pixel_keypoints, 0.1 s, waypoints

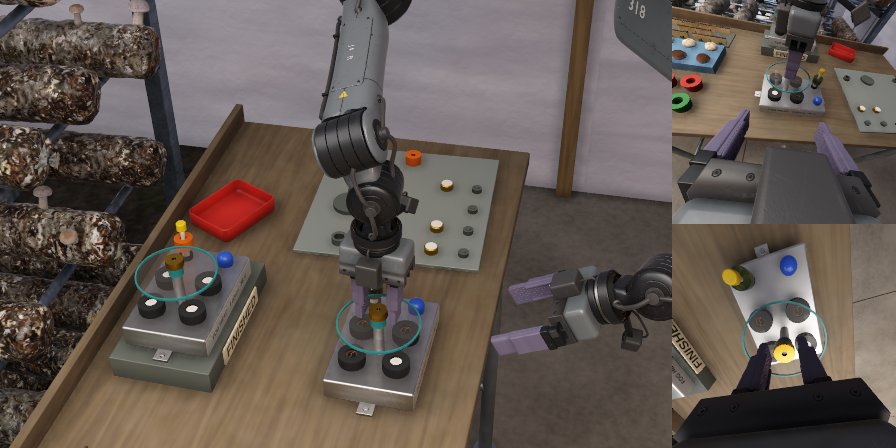R 60 122 1458, 4 79 61, 93 19 -31, 38. L 237 127 1370, -79 24 57, 35 -59 73, 94. Base. Camera 1111, -5 -79 -61

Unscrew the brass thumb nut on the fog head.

R539528500534623496548628504 L757612500 B500500500
